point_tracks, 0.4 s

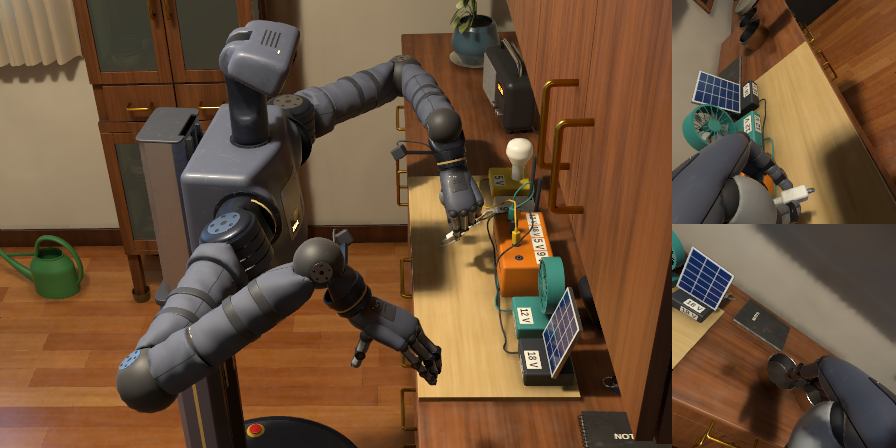R 89 214 1458, 4 83 56, 99 6 -16, 96, tips 15 -12 123, 21 106 124, 4 106 125, -13 107 122, -28 104 102. L 247 15 1974, 11 74 67, -21 -64 74, 3, tips 15 -33 124, 16 -58 126, 6 -45 64, -10 -42 57, -22 -41 52. Base. Camera 2130, -4 -83 -56
0: (392.8, 301.8, 1.391)
1: (355.9, 359.9, 1.467)
2: (431.4, 366.0, 1.449)
3: (0.015, -0.012, 0.123)
4: (0.021, 0.106, 0.124)
5: (0.004, 0.106, 0.125)
6: (-0.013, 0.107, 0.122)
7: (-0.028, 0.104, 0.102)
10: (452.5, 186.3, 1.894)
11: (452.7, 226.9, 1.982)
12: (456.1, 234.1, 1.965)
13: (0.015, -0.033, 0.124)
14: (0.016, -0.058, 0.126)
15: (0.006, -0.045, 0.064)
16: (-0.010, -0.042, 0.057)
17: (-0.022, -0.041, 0.052)
base: (0.000, 0.000, 0.000)

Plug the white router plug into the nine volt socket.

0: (392.9, 302.0, 1.390)
1: (356.0, 360.1, 1.467)
2: (431.6, 366.2, 1.449)
10: (452.0, 195.2, 1.849)
11: (466.3, 230.1, 1.940)
12: (470.5, 236.2, 1.925)
13: (0.016, -0.042, 0.122)
14: (0.017, -0.049, 0.123)
17: (-0.021, -0.041, 0.052)
